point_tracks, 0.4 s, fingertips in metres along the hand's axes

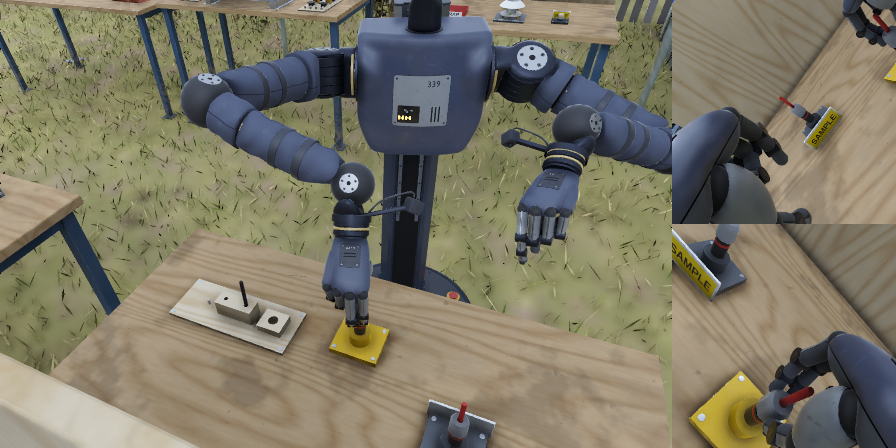R 39 152 783, 5 77 63, -12 64 -76, 18, tips 15 30 124, 24 64 125, 6 62 125, -10 42 56, -22 41 51. L 320 44 745, -1 95 31, 65 -23 72, 28, tips 15 -17 125, 15 -76 125, 6 -43 74, -10 -40 66, -21 -39 59. Base. Camera 705, -4 -77 -64
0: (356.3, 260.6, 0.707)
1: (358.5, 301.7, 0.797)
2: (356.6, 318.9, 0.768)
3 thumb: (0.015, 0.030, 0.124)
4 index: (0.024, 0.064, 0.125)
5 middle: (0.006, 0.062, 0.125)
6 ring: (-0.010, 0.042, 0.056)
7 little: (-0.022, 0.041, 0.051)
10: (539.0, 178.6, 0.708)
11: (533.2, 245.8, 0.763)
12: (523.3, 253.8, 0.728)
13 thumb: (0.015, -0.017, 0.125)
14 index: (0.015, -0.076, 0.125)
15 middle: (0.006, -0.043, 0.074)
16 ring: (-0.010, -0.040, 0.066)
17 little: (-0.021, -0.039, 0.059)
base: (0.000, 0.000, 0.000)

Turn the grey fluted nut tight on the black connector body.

0: (357.7, 260.6, 0.707)
1: (363.6, 307.4, 0.787)
2: (352.8, 313.5, 0.778)
3 thumb: (0.018, 0.048, 0.118)
4 index: (0.022, 0.054, 0.122)
5 middle: (0.006, 0.055, 0.122)
6 ring: (-0.010, 0.043, 0.056)
7 little: (-0.021, 0.041, 0.051)
10: (539.5, 179.0, 0.707)
11: (533.6, 246.1, 0.762)
12: (523.7, 254.1, 0.728)
13 thumb: (0.015, -0.016, 0.124)
15 middle: (0.006, -0.044, 0.073)
